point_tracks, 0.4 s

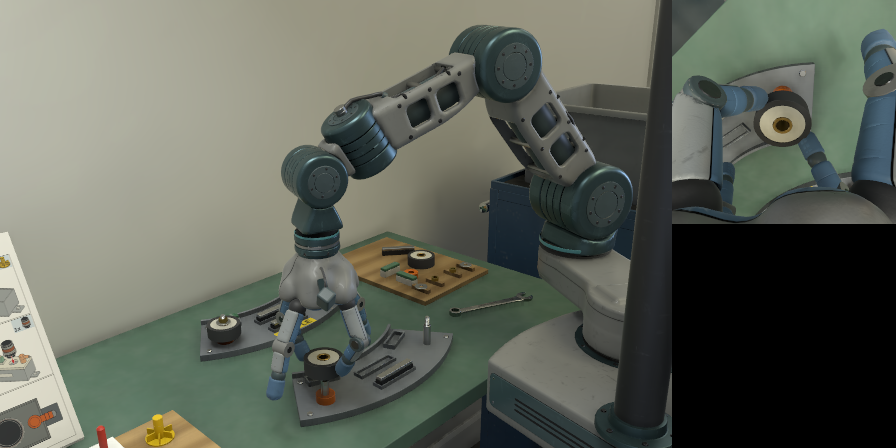R -19 185 970, 4 94 33, -79 -18 59, 49, tips 0 -34 157, 97 0 156, 0 34 157, -98 0 155. Camera 582, -4 -94 -34
0: (317.9, 276.9, 0.930)
1: (341.2, 363.4, 0.950)
2: (302.8, 348.9, 0.991)
3: (0.000, -0.034, 0.157)
4: (0.097, 0.000, 0.156)
5: (0.000, 0.034, 0.157)
6: (-0.098, 0.000, 0.155)

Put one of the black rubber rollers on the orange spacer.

0: (317.9, 284.2, 0.934)
1: (336.9, 368.6, 0.958)
2: (306.7, 357.0, 0.990)
3: (0.000, -0.019, 0.151)
5: (0.000, 0.009, 0.147)
6: (-0.097, 0.000, 0.155)
